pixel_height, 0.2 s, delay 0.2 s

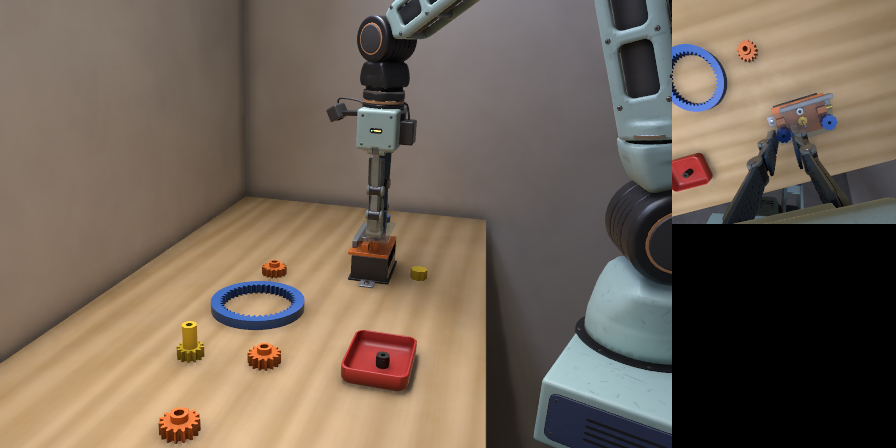R 76 294 931, 0 100 0, 26 0 97, 23. Base. Camera 397, 1 31 95, 100 -3 0

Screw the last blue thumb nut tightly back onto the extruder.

R375220102500491500510
